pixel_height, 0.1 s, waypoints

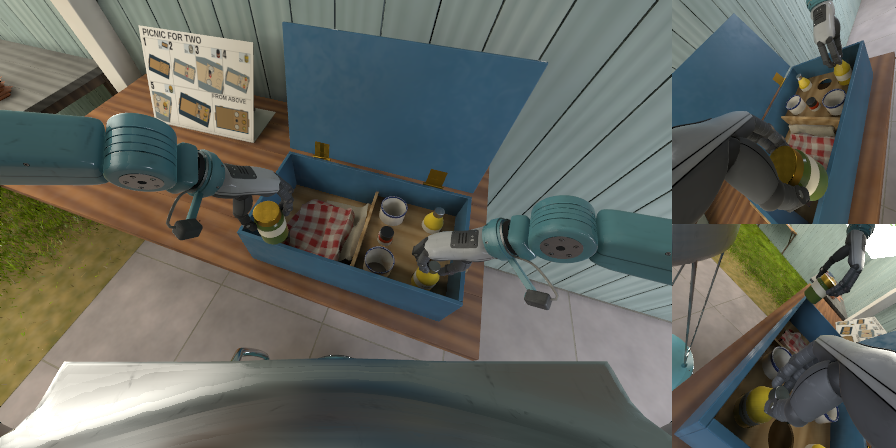R 193 483 205, 1 100 4, -94 0 33, 16, tips 15 28 124, 21 57 125, 5 59 125. L -126 400 273, 0 100 0, -82 0 -57, 49, tips 15 -13 124, 21 -78 125, 4 -77 125. Base. Head 0 57. Camera 629, 0 84 54, 100 0 0

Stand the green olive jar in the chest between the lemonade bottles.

R428270127500500500485t499513496i500495498m500492497 L268215230500500500486t500487498i499507499m500505499 B500500500 E499499
